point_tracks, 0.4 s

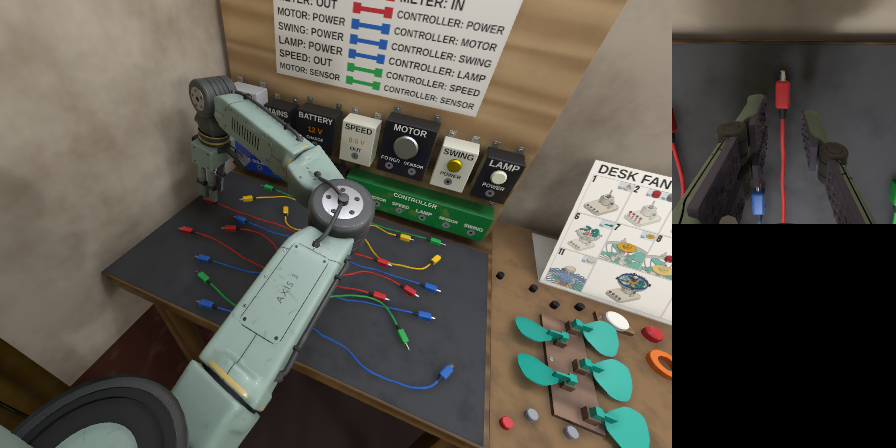R -306 -89 753, -29 64 71, 38 -61 70, 26. Base. Camera 523, 8 -73 -68
0: (213.2, 148.4, 0.668)
1: (206.8, 192.4, 0.737)
2: (219.1, 182.7, 0.769)
base: (0.000, 0.000, 0.000)

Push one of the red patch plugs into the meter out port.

0: (213.2, 152.5, 0.675)
1: (206.9, 195.7, 0.744)
2: (219.0, 186.0, 0.776)
